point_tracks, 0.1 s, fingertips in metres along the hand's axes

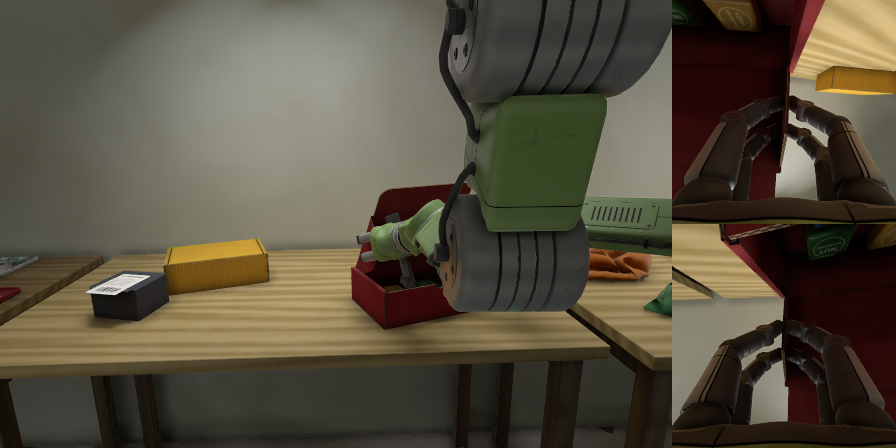R 297 30 935, -17 15 97, -98 2 -18, 0, tips 18 -6 146, 18 7 146, -18 7 146, -18 -6 145. L 77 50 878, -31 16 94, -93 15 -34, 0, tips 19 8 147, 18 -5 145, -18 -7 146, -18 6 146. Base. Camera 402, -3 -97 -23
0: (494.3, 228.8, 0.818)
1: (469.5, 235.9, 0.937)
2: (461.3, 236.1, 0.933)
3 thumb: (0.018, -0.006, 0.146)
4 index: (0.018, 0.007, 0.146)
5 middle: (-0.018, 0.007, 0.146)
6 ring: (-0.018, -0.006, 0.145)
10: (396.6, 239.3, 0.766)
11: (367.0, 247.1, 0.875)
12: (375.4, 245.5, 0.881)
13 thumb: (0.019, 0.008, 0.147)
14 index: (0.018, -0.005, 0.145)
15 middle: (-0.018, -0.007, 0.146)
16 ring: (-0.018, 0.006, 0.146)
base: (0.000, 0.000, 0.000)

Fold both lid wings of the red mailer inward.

0: (500.2, 245.6, 0.817)
1: (471.5, 244.0, 0.936)
2: (463.6, 244.6, 0.932)
3 thumb: (0.019, 0.010, 0.138)
4 index: (0.018, -0.014, 0.134)
5 middle: (-0.018, -0.015, 0.134)
6 ring: (-0.018, 0.014, 0.134)
10: (396.0, 257.1, 0.760)
11: (367.5, 255.4, 0.872)
12: (376.2, 254.1, 0.877)
13 thumb: (0.019, -0.009, 0.138)
14 index: (0.018, 0.014, 0.135)
15 middle: (-0.018, 0.016, 0.134)
16 ring: (-0.018, -0.014, 0.135)
